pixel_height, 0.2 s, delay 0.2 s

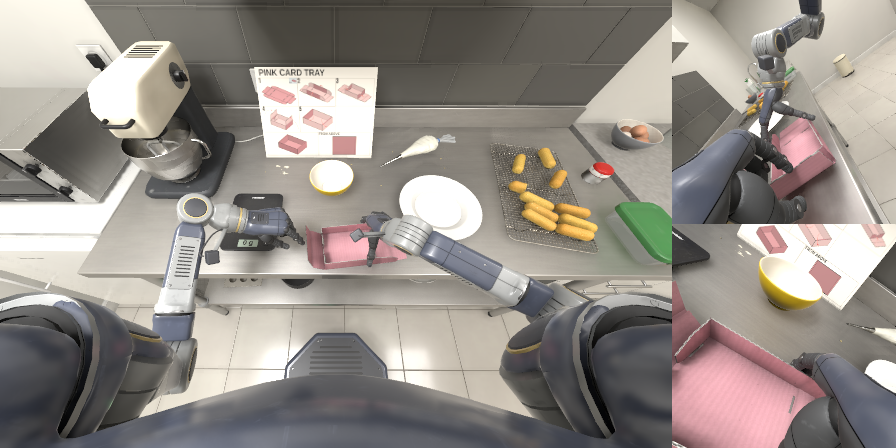R 97 614 322, -14 99 -7, -11 5 99, 96, tips 27 -30 115, 22 107 120, 4 108 128, -17 140 103, -39 125 83. L -121 554 288, 36 93 4, -92 37 -11, 14, tips 21 -28 125, 22 -74 129, 5 -40 64, -9 -38 59, -21 -38 54. Base. Head 0 58. Camera 640, 0 85 53, 100 0 0

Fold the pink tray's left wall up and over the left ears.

R367241021498500500500t500509505i499489503m501489502r500500500l500500500 L298247045502500491501t500501500i500500500m500500500r500500500l500500500 B500500500
